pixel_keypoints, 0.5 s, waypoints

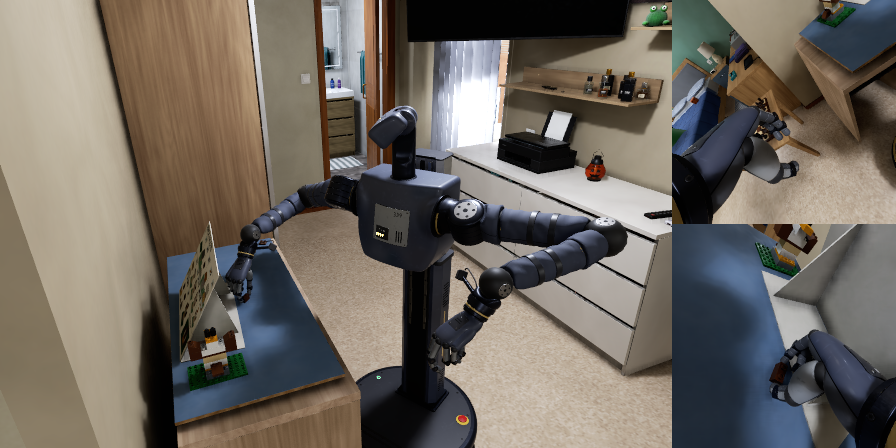R -327 258 1654, 5 91 40, -39 39 -83, 21, tips 15 21 124, 16 71 126, 6 43 74, -10 40 66, -21 39 59. L 263 325 1089, 5 91 40, 93 -18 31, 43, tips 15 -18 125, 24 -75 125, 6 -76 125, -10 -40 66, -22 -39 60. Base. Camera 1681, -5 -91 -40

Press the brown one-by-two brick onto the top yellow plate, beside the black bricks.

R404556496410597491406602501t500512498i501485497m500500500r500500499l500500499 L612640500t500500500i500500500r500500500l500500500
